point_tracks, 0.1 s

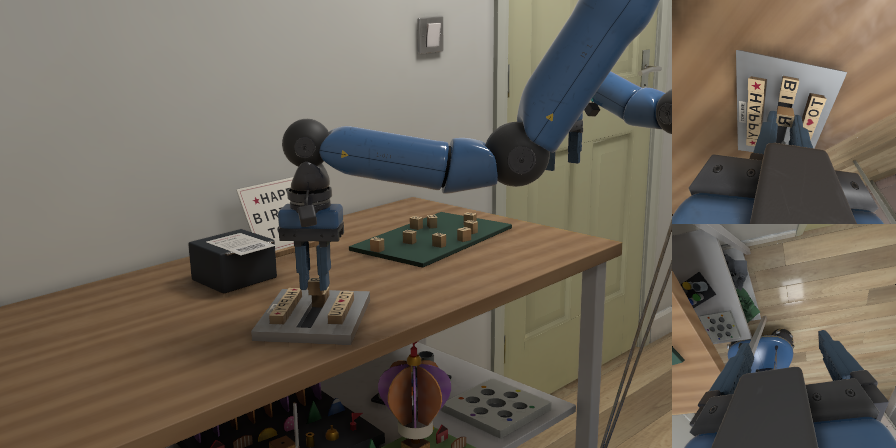R 533 -148 1943, 4 96 27, 75 -21 63, 94. L -34 91 1323, 5 96 27, 98 1 -20, 21. Base. Camera 505, -4 -96 -27
0: (562.2, 109.7, 1.911)
1: (546.5, 164.5, 1.907)
2: (574.2, 156.6, 1.979)
10: (309.8, 207.3, 1.291)
11: (326.3, 279.8, 1.319)
12: (301.2, 279.2, 1.327)
base: (0.000, 0.000, 0.000)

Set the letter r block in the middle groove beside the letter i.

0: (562.2, 109.7, 1.911)
1: (546.4, 164.5, 1.907)
2: (574.2, 156.6, 1.979)
10: (310.2, 211.6, 1.294)
11: (320.5, 283.7, 1.324)
12: (308.1, 283.3, 1.328)
